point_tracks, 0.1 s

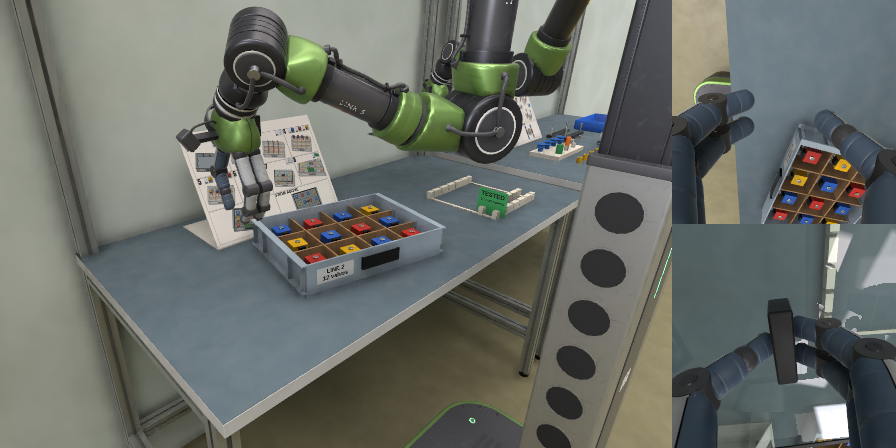R 326 -330 1489, 2 92 38, 72 25 -65, 10, tips 0 -14 144, 12 12 146, -12 13 146. L -146 -27 671, -1 91 41, -69 -30 66, 45, tips 0 32 146, 12 -30 146, -12 -30 147. Base. Camera 512, 1 -91 -41
0: (433.9, 88.1, 1.443)
1: (427.9, 124.6, 1.499)
2: (435.5, 125.6, 1.479)
3: (0.000, -0.014, 0.144)
4: (0.012, 0.012, 0.146)
5: (-0.012, 0.013, 0.146)
10: (232.3, 125.9, 0.622)
11: (227.8, 199.4, 0.693)
12: (251.1, 211.1, 0.649)
13: (0.000, 0.032, 0.146)
14: (0.012, -0.030, 0.146)
15: (-0.012, -0.030, 0.147)
base: (0.000, 0.000, 0.000)

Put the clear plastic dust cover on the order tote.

0: (430.8, 93.1, 1.391)
1: (425.6, 131.0, 1.442)
2: (431.5, 131.5, 1.433)
3: (0.000, 0.010, 0.131)
4: (0.012, -0.008, 0.136)
5: (-0.012, -0.008, 0.136)
10: (231.9, 126.2, 0.622)
11: (227.6, 199.7, 0.692)
12: (250.8, 211.4, 0.649)
